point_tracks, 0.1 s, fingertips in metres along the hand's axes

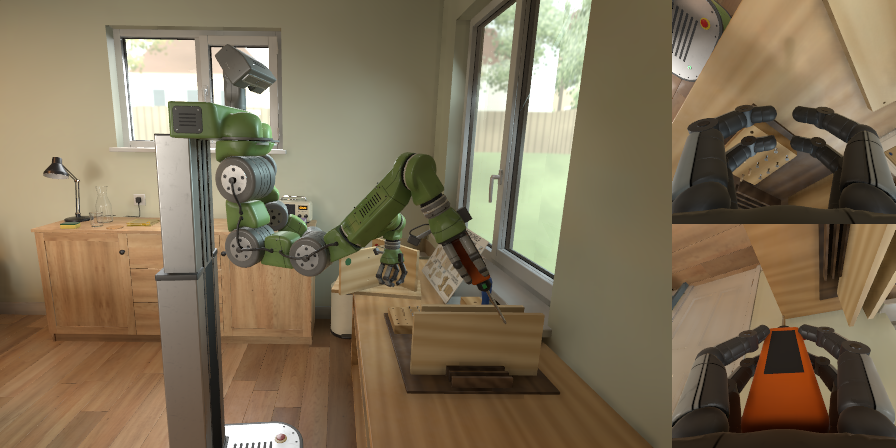R 300 102 838, 52 85 3, 24 -18 95, 30, tips 19 -23 145, 18 24 145, -18 26 146, -18 -25 145. L 215 237 1494, 1 99 17, 74 -12 66, 15, tips 18 16 131, 18 -15 131, -18 -16 130, -18 15 130. Base. Camera 1362, 1 -98 -20
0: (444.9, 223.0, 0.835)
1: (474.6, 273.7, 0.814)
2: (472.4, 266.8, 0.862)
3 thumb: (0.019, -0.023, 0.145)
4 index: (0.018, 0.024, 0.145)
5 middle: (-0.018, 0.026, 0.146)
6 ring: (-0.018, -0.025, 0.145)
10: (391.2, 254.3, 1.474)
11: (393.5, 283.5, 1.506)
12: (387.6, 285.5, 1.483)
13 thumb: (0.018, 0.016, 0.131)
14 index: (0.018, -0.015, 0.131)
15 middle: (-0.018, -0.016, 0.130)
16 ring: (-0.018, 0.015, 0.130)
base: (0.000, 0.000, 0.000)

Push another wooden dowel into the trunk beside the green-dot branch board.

0: (445.8, 225.2, 0.824)
1: (475.5, 275.6, 0.811)
2: (473.8, 270.4, 0.845)
3 thumb: (0.018, 0.013, 0.126)
4 index: (0.019, -0.026, 0.112)
5 middle: (-0.017, -0.024, 0.116)
6 ring: (-0.017, 0.025, 0.114)
10: (391.4, 254.2, 1.464)
11: (393.7, 283.4, 1.497)
12: (387.8, 285.5, 1.474)
13 thumb: (0.018, 0.016, 0.130)
14 index: (0.018, -0.016, 0.131)
base: (-0.005, -0.028, -0.073)
